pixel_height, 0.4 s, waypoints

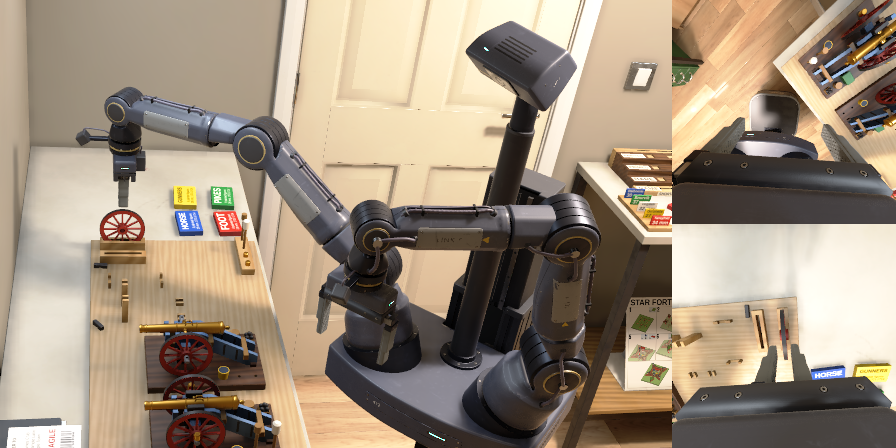R -324 1068 1817, 0 100 1, -21 -1 98, 19. L 163 957 1254, 0 100 0, -84 0 55, 110. Base. Camera 1208, 7 50 86, 99 -14 0

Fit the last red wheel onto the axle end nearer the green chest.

R122198141499500500500 L351339251500500500500 B500500500
